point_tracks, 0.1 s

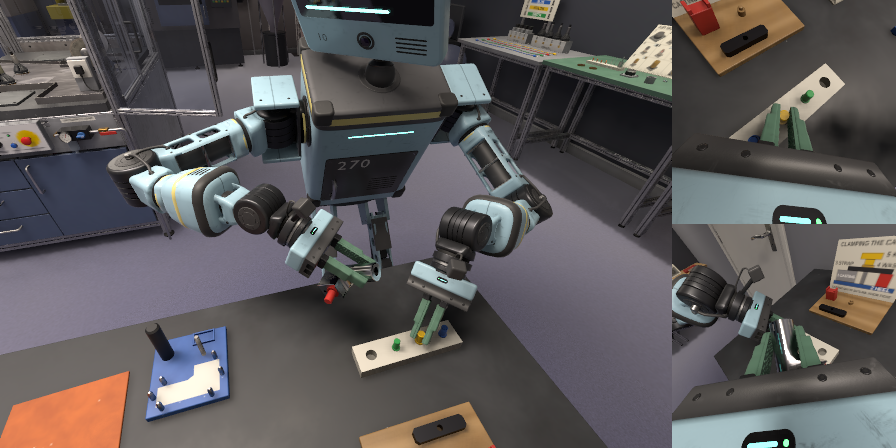R 47 81 554, 85 52 -5, -41 61 -68, 31. L 156 201 591, -38 92 0, -83 -34 44, 12. Base. Camera 564, 0 -79 -62
0: (302.6, 233.9, 0.560)
1: (367.6, 260.0, 0.571)
2: (356.9, 281.5, 0.537)
10: (445.7, 272.3, 0.591)
11: (412.2, 329.0, 0.598)
12: (429.0, 337.7, 0.584)
base: (0.000, 0.000, 0.000)

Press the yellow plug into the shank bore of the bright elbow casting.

0: (302.6, 233.6, 0.560)
1: (364.4, 266.0, 0.561)
2: (360.3, 274.3, 0.547)
10: (448.5, 262.6, 0.577)
11: (417.3, 322.3, 0.582)
12: (428.2, 327.8, 0.573)
